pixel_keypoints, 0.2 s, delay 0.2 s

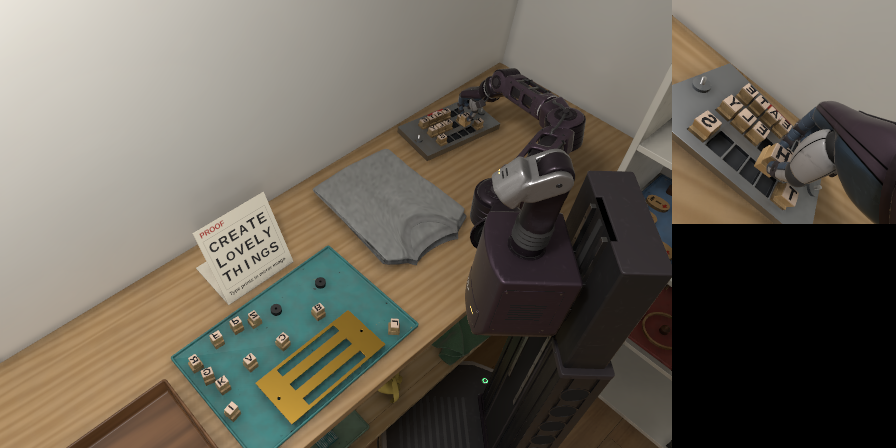R 385 -321 1794, -1 65 76, -59 -62 52, 6, tips 13 27 104, 13 53 105, 6 37 54, -9 35 49, -18 34 44. Base. Camera 1246, 1 -65 -76

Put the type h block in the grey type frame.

R643285508638338508634333506t501506498i501493498m500500500r501499501l501499500 B500500500
